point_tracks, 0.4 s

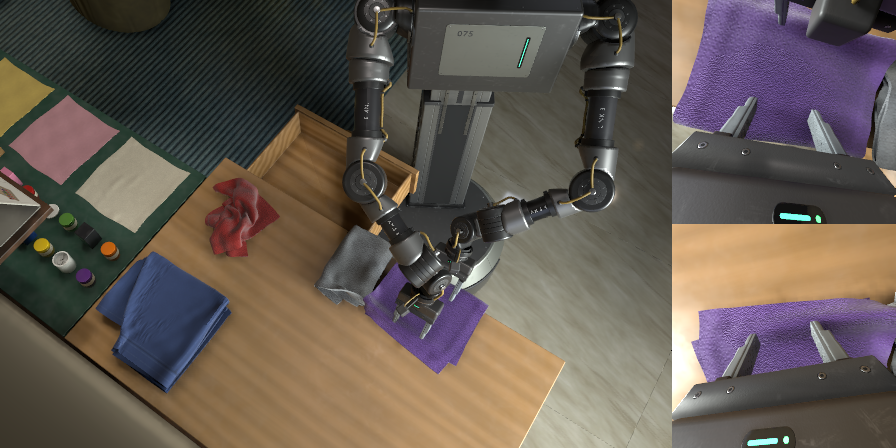R 196 269 1710, -18 70 69, -84 -48 27, 72. L 281 175 1755, -28 80 53, -84 -47 27, 72. Base. Camera 2482, -3 -45 -89
0: (421.2, 296.3, 1.627)
1: (423.8, 333.6, 1.698)
2: (393.9, 315.5, 1.722)
10: (455.0, 253.3, 1.691)
11: (423.4, 279.1, 1.767)
12: (453.1, 296.0, 1.743)
base: (0.000, 0.000, 0.000)

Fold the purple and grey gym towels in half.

0: (420.3, 298.3, 1.641)
1: (422.9, 335.3, 1.711)
2: (393.3, 317.4, 1.735)
10: (454.4, 255.5, 1.705)
11: (423.0, 280.9, 1.780)
12: (452.5, 297.7, 1.756)
base: (0.000, 0.000, 0.001)
